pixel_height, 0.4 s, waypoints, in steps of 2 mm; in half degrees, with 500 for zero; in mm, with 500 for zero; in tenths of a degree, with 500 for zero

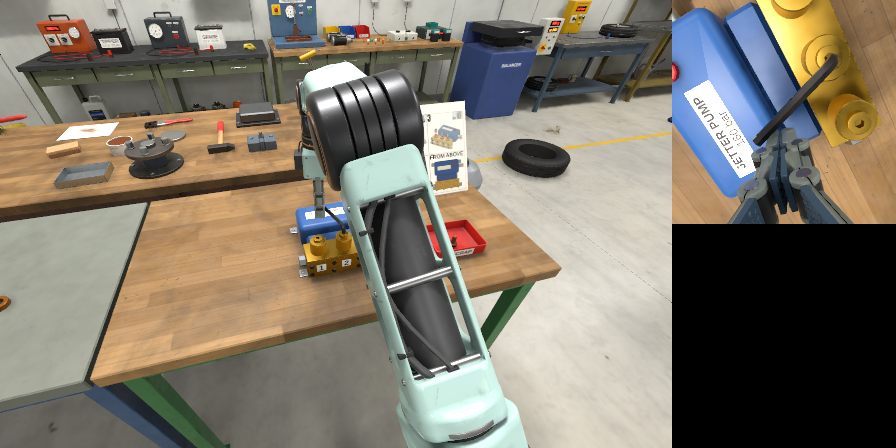R -42 473 600, 0 100 -1, 3 -1 -100, 0. Base. Camera 1486, 0 65 76, 100 0 0

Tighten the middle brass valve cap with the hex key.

R326206506501500500500 B500500500
